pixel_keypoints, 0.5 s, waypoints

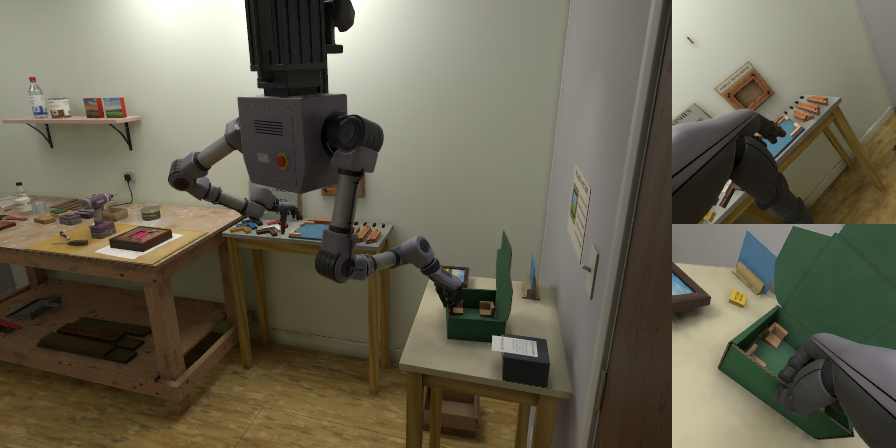R 365 261 1521, 4 95 32, 99 2 -16, 0, tips 15 40 123, 21 52 125, 5 52 125, -12 42 56, -28 39 51. L -193 3 2001, 18 84 51, -53 52 -67, 96, tips 15 12 123, 26 -105 124, 5 -106 125, -16 -106 122, -40 -102 103. Base. Camera 811, -4 -95 -32

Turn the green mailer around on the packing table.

R613566507608615507614617505t500499500i500501500m500501500r500500500l500499500 L448463500446510500462489500i500500500m500500500 B500500500
